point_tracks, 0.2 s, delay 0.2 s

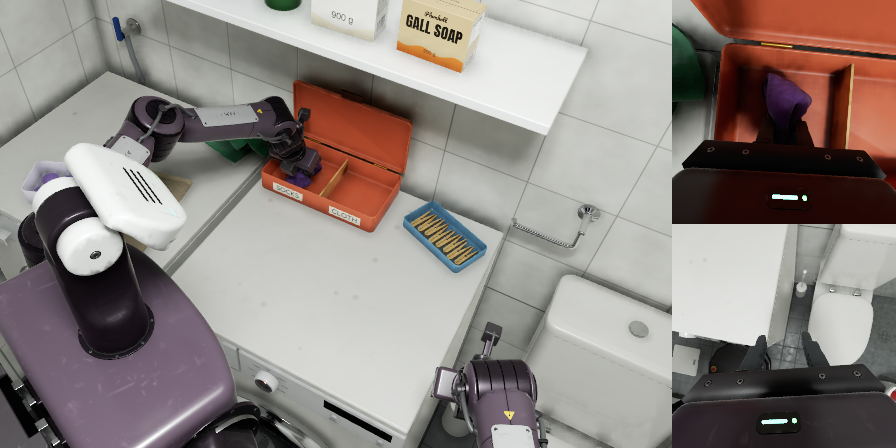R 209 279 1045, 4 27 96, 97 22 -10, 50. L -80 -134 1562, 16 29 94, 89 38 -27, 22. Base. Camera 1118, 5 -66 -75
0: (472.3, 389.4, 0.930)
1: (439.3, 385.0, 1.049)
2: (480.8, 395.4, 1.042)
10: (291.9, 150.1, 1.449)
11: (310.1, 172.5, 1.557)
12: (295.6, 166.5, 1.568)
base: (0.000, 0.000, 0.000)

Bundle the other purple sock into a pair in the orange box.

0: (472.6, 389.5, 0.930)
1: (439.5, 385.1, 1.049)
2: (481.0, 395.6, 1.042)
10: (292.2, 152.7, 1.456)
11: (317.3, 177.7, 1.558)
12: (288.9, 166.1, 1.580)
